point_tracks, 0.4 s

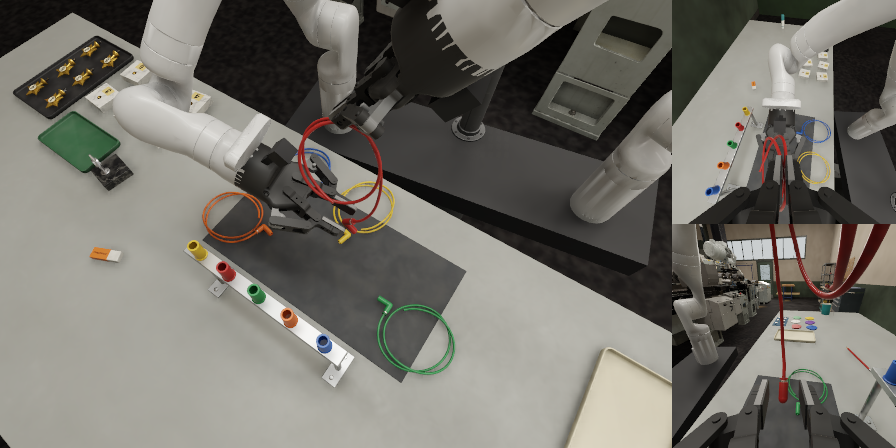R -1 -15 557, 87 50 2, -45 80 -40, 32. L 15 -114 371, -52 16 84, 41 -82 41, 3. Camera 678, -5 -47 -88
0: (263.6, 172.5, 0.554)
1: (341.8, 199.3, 0.567)
2: (326.1, 227.0, 0.546)
10: (443.5, 38.1, 0.271)
11: (355.1, 99.5, 0.376)
12: (346.0, 115.6, 0.367)

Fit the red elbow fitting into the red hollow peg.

0: (264.7, 173.0, 0.554)
1: (338.1, 208.2, 0.561)
2: (332.1, 218.9, 0.553)
10: (443.8, 38.0, 0.271)
11: (354.6, 100.5, 0.375)
12: (346.7, 114.5, 0.367)
